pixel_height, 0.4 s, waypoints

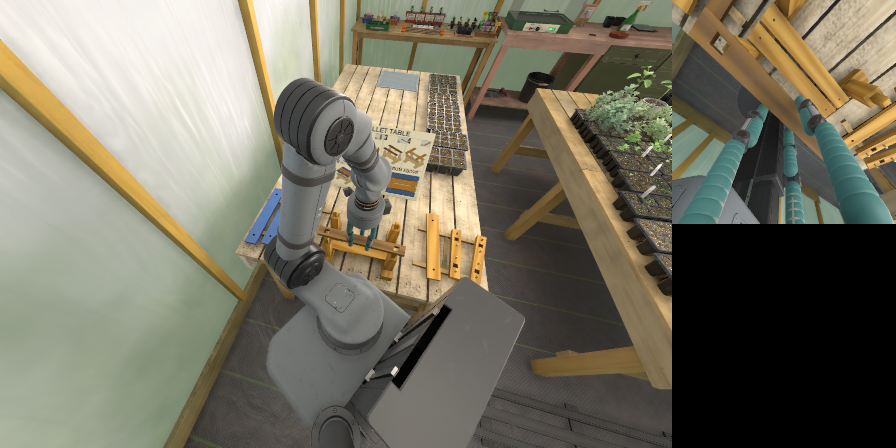R 81 649 397, 0 100 0, 29 0 96, 50. Base. Camera 833, 0 81 58, 100 0 0

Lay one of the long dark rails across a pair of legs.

R359242175500495500491 B500500500
